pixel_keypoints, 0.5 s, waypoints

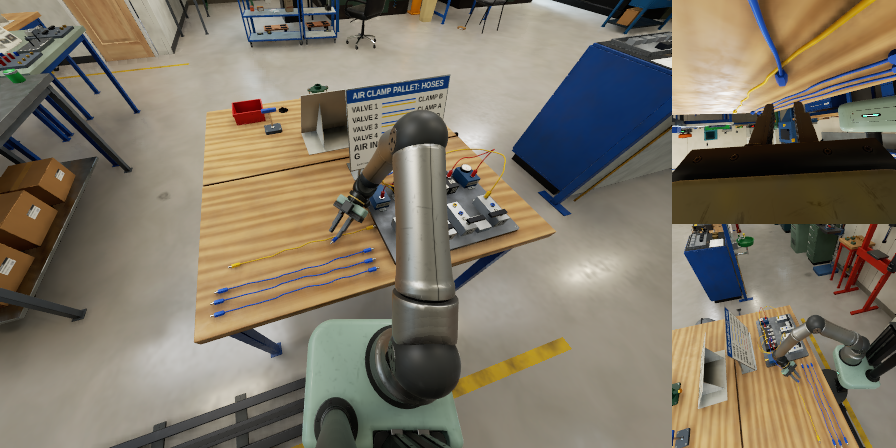R 0 27 789, -54 84 10, 76 53 -37, 24. Base. Head 0 55. Camera 713, 0 -58 -82

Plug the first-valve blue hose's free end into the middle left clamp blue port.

R516475526494512532504522532 B500500500
